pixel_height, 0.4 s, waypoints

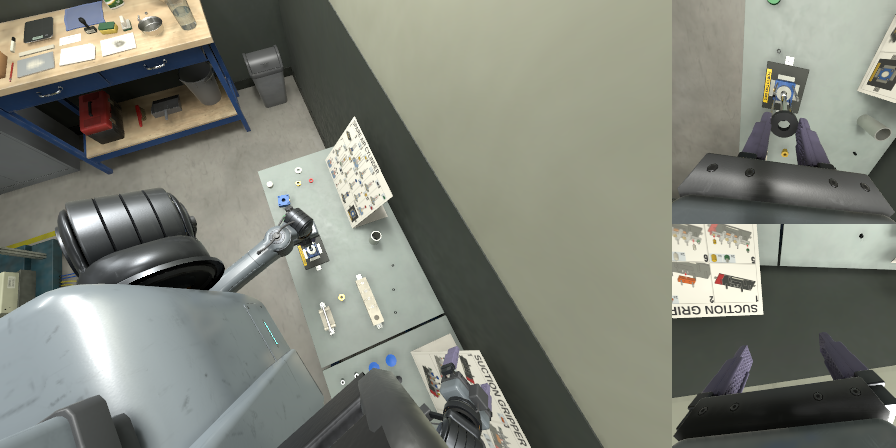R 342 670 -172, 56 71 42, -60 0 80, 94. L -111 837 217, 0 100 0, 93 0 37, 36. Base. Head 53 71. Camera 1064, 0 95 32, 100 0 0

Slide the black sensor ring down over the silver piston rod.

R467369393 L307242175500501500490 B500500500
